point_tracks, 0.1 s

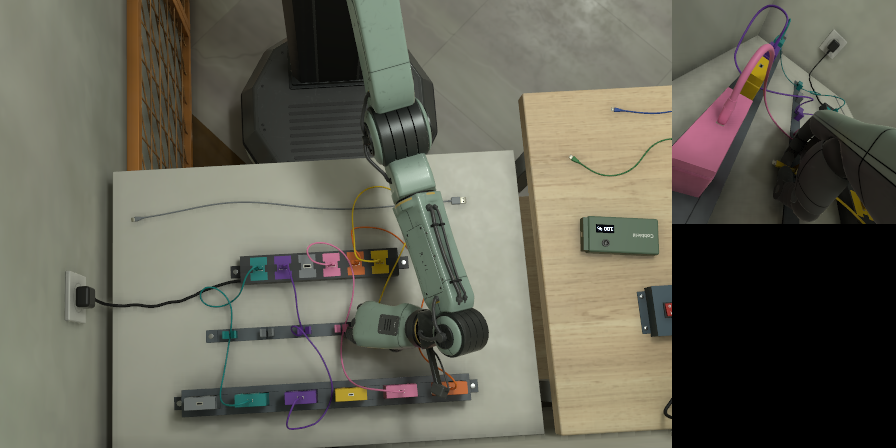R 74 212 1406, 0 18 98, -99 -17 3, 0, tips 22 47 129, 25 64 130, 8 54 76, -13 49 73. Base. Camera 2269, 0 -20 -98
0: (377.5, 332.6, 1.288)
1: (379.0, 335.6, 1.406)
2: (368.6, 333.8, 1.406)
3: (0.022, 0.047, 0.129)
4: (0.025, 0.064, 0.130)
5: (0.008, 0.054, 0.076)
6: (-0.013, 0.049, 0.073)
base: (0.000, 0.000, 0.000)

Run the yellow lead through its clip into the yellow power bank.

3: (0.023, 0.056, 0.124)
4: (0.026, 0.057, 0.126)
5: (0.008, 0.053, 0.076)
6: (-0.014, 0.050, 0.071)
